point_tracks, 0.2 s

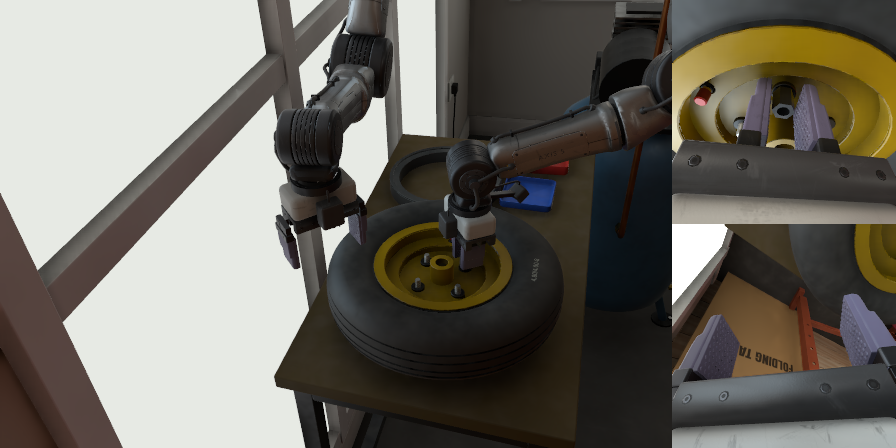R -16 27 939, 10 80 59, 90 -32 29, 94. L 228 53 1124, 9 80 59, 25 55 -79, 24. Camera 837, -10 -80 -59
0: (314.2, 171.3, 0.868)
1: (287.6, 255.4, 0.922)
2: (358.9, 229.1, 0.956)
10: (468.8, 196.5, 1.053)
11: (472.1, 261.6, 1.106)
12: (461.7, 246.6, 1.141)

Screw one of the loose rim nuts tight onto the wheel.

0: (314.3, 171.4, 0.868)
1: (287.6, 255.5, 0.922)
2: (358.9, 229.1, 0.956)
10: (467.9, 196.2, 1.054)
11: (476.6, 258.8, 1.111)
12: (455.6, 248.9, 1.138)
